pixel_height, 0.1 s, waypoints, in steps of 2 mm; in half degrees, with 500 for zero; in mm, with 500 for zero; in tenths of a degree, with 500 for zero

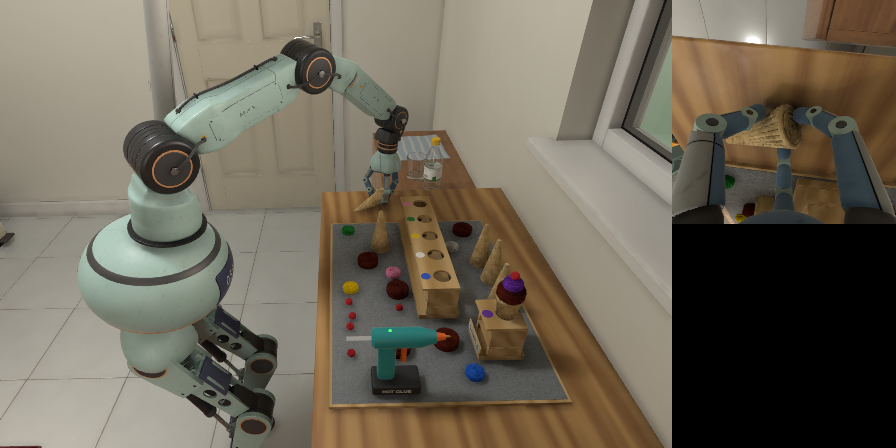R 123 712 1215, -8 99 -6, 90 5 -43, 42, tips 0 -32 147, 18 10 147, -29 17 147. Base. Camera 1487, -2 56 83, 100 3 0

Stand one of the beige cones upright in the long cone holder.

R381195387500500500484t500503499i497499498m503498499 B500500500
